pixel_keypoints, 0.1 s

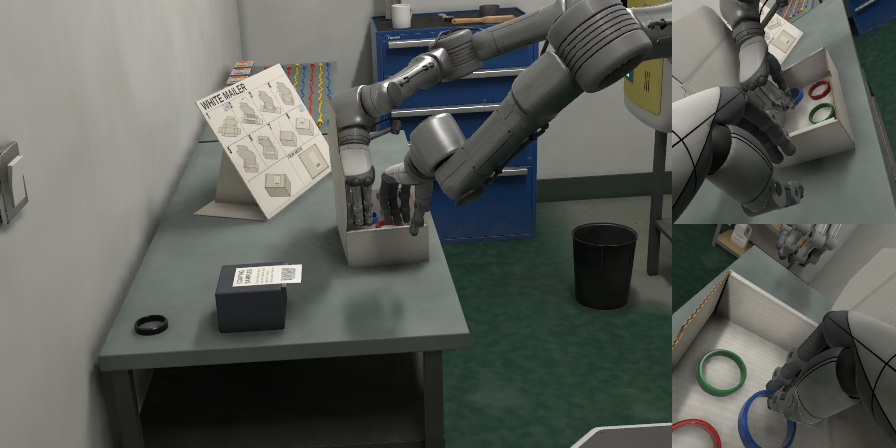R 57 -12 1844, 7 95 31, -8 31 -95, 0, tips 17 41 134, 25 54 136, 7 55 135, -12 51 131. L 130 -4 1644, -1 87 50, 43 45 -78, 28, tips 15 -29 134, 24 -73 136, 7 -73 135, -12 -73 132. Base. Camera 1580, -6 -93 -35

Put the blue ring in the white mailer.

R525425506528507505528512506t498514495i498491497m499495498 L574405500579505499564485501t500500500i500500500m500500500r500500500 B500500500
